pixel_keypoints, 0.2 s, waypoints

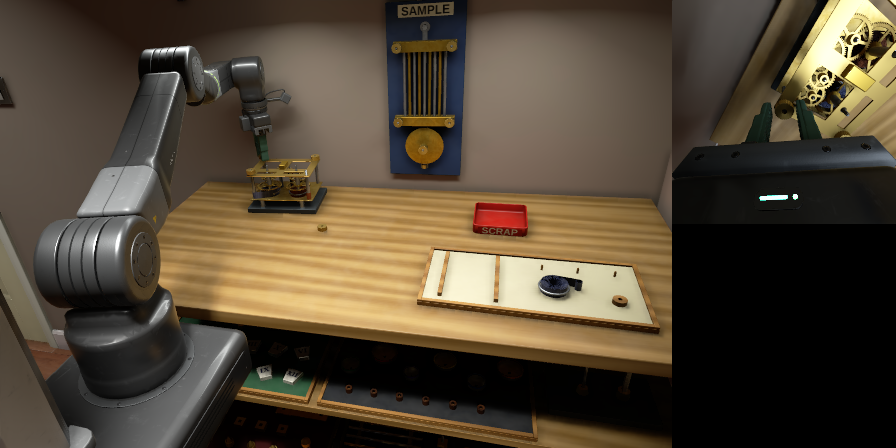R -204 -194 1385, 8 88 47, 41 40 -82, 30. Base. Camera 592, -8 -88 -47

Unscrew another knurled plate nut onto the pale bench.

R419331500431390500422400500 B500500500
